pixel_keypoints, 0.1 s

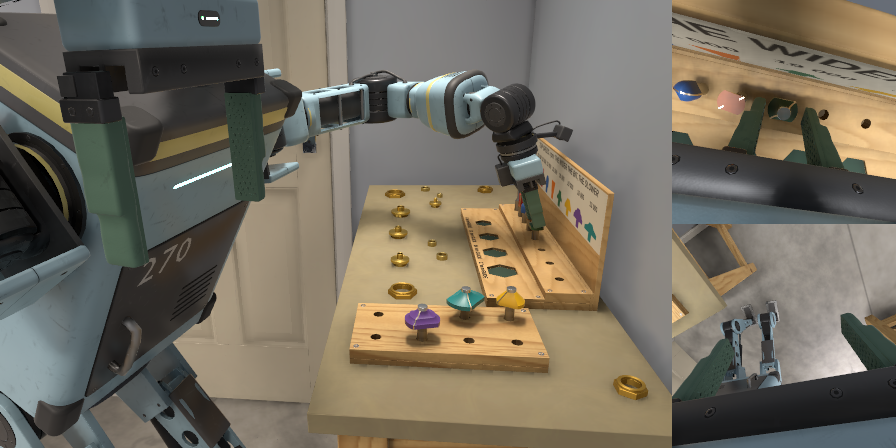R -85 -10 320, 4 94 33, -38 32 -87, 110. L 368 -14 967, 34 90 28, -13 34 -93, 38. Base. Camera 396, -4 -94 -33

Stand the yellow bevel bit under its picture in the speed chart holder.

R332157499 L676383472 B500500500
